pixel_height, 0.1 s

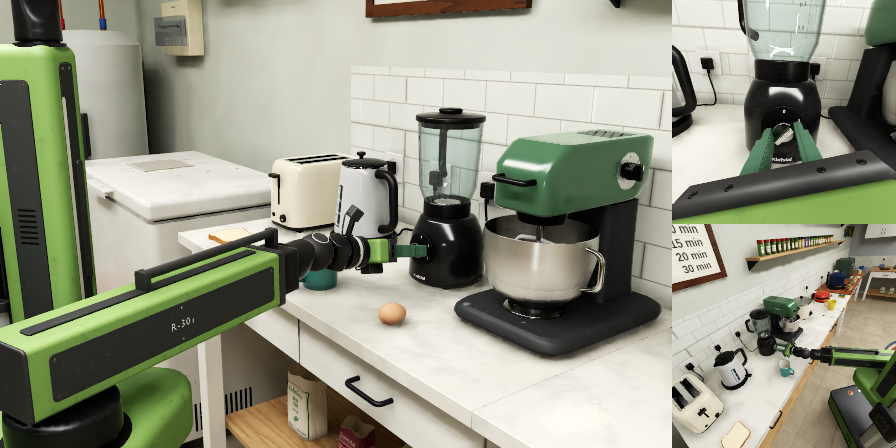R 167 423 1353, 81 17 56, 58 -27 -77, 32. Camera 506, 0 26 97, 100 0 0

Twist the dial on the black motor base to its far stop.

R413250083529502521468
